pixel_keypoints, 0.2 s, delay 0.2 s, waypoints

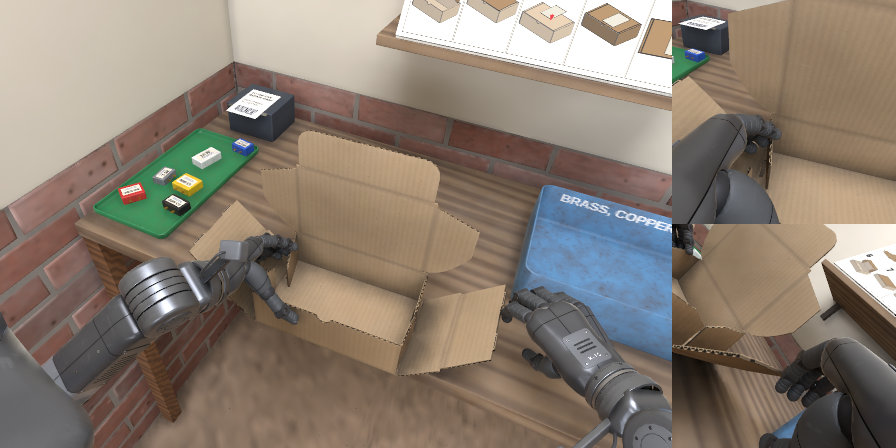R 247 149 631, -6 18 98, -37 -92 14, 39, tips 15 20 124, 21 74 125, 4 75 126, -13 75 122, -28 77 109. L -68 86 717, 68 45 58, 10 73 -68, 96, tips 15 18 119, 22 -111 121, 4 -113 122, -12 -113 118, -28 -110 98. Base. Camera 614, 4 -74 -68

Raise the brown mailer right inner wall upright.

R688639518657661519637596513t500500500i500500501m500501500r500500500l500500500 L392536512456635506454545510t500496502i495499499m503507501r500505503l500504503 B500500500
